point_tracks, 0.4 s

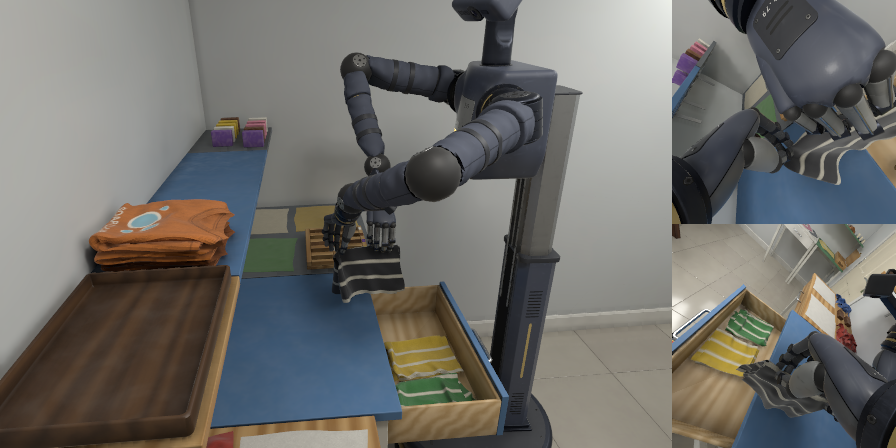R 139 60 1275, 2 90 43, 5 43 -90, 0, tips 16 43 122, 22 58 125, 4 58 124, -13 55 122, -27 55 109. L 16 68 1267, -12 89 43, 14 45 -88, 0, tips 16 -42 123, 22 -56 126, 4 -55 125, -13 -49 122, -27 -51 109. Base. Camera 1556, -2 -91 -41
0: (386.6, 204.8, 1.224)
1: (385.0, 243.3, 1.284)
2: (386.0, 246.7, 1.266)
3: (0.016, 0.043, 0.122)
4: (0.022, 0.058, 0.125)
5: (0.004, 0.058, 0.124)
6: (-0.013, 0.055, 0.122)
7: (-0.027, 0.055, 0.109)
10: (346.6, 207.9, 1.214)
11: (341.4, 249.6, 1.258)
12: (340.3, 246.0, 1.275)
13: (0.016, -0.042, 0.123)
14: (0.022, -0.056, 0.126)
15: (0.004, -0.055, 0.125)
16: (-0.013, -0.049, 0.122)
17: (-0.027, -0.051, 0.109)
base: (0.000, 0.000, 0.000)

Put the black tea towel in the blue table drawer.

0: (409.8, 203.7, 1.230)
1: (407.0, 241.5, 1.293)
2: (408.3, 245.0, 1.275)
3: (0.019, 0.067, 0.110)
4: (0.020, 0.042, 0.118)
5: (0.005, 0.051, 0.121)
6: (-0.013, 0.054, 0.122)
10: (369.8, 207.3, 1.221)
11: (363.8, 248.2, 1.268)
12: (362.4, 244.4, 1.285)
13: (0.016, -0.055, 0.118)
14: (0.021, -0.046, 0.123)
15: (0.004, -0.051, 0.124)
16: (-0.013, -0.050, 0.122)
